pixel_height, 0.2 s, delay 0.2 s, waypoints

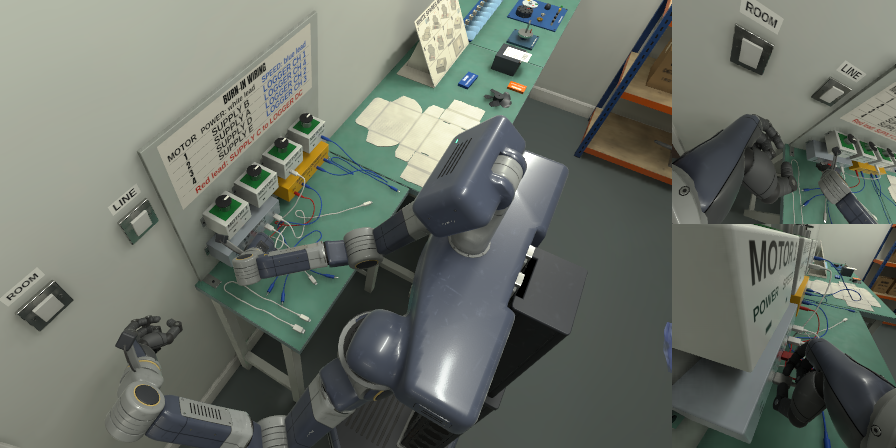R -232 1134 721, -39 87 31, 54 -5 84, 4, tips 17 33 106, 18 60 109, 6 45 62, -10 43 56, -22 42 51. L -325 845 366, 37 48 79, 93 -26 -28, 11, tips 17 -28 106, 17 -66 108, 7 -43 74, -10 -40 66, -21 -39 60. Base. Camera 1216, 2 81 59, 100 -2 0

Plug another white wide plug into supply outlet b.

R250248083500500500496t505524485i506477483m500501500r500500500l501499501 L167318371500500500501t500500500i500500500m500500500r500500500l500500500 B500499500
